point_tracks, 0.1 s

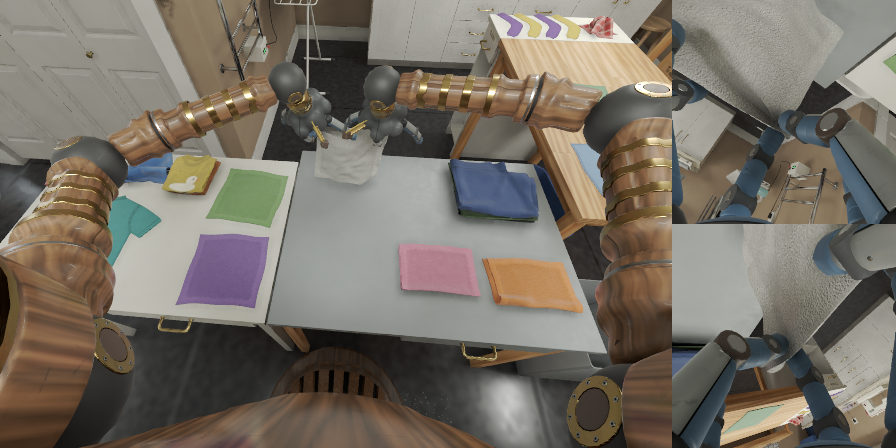R 147 -291 875, 17 1 99, 27 -96 -3, 1, tips 0 -7 177, 115 0 177, 2 13 179, -115 0 177. L -57 -304 884, 17 1 99, -27 96 3, 1, tips 0 6 178, 116 0 177, -2 -15 180, -116 0 177. Base. Head 5 58. Camera 1672, 0 -52 -85
0: (381.5, 116.0, 0.756)
1: (380.5, 134.2, 0.875)
2: (382.3, 127.7, 0.874)
3: (0.000, -0.007, 0.177)
4: (0.115, 0.000, 0.177)
5: (0.002, 0.013, 0.179)
6: (-0.115, 0.000, 0.177)
10: (306.8, 112.4, 0.766)
11: (316.1, 131.0, 0.884)
12: (317.9, 124.4, 0.883)
13: (0.000, 0.006, 0.178)
14: (0.116, 0.000, 0.177)
15: (-0.002, -0.015, 0.180)
16: (-0.116, 0.000, 0.177)
base: (0.000, 0.000, 0.000)
head: (0.087, 1.013)

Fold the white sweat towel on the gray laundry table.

0: (380.7, 125.1, 0.750)
1: (380.2, 141.3, 0.869)
2: (381.9, 135.1, 0.868)
3: (0.000, 0.022, 0.155)
4: (0.116, 0.000, 0.177)
5: (0.000, -0.031, 0.142)
10: (305.5, 121.4, 0.759)
11: (315.4, 138.0, 0.878)
12: (317.0, 131.8, 0.877)
13: (0.000, -0.024, 0.154)
15: (0.000, 0.032, 0.141)
base: (0.000, 0.000, 0.001)
head: (0.085, 1.013)
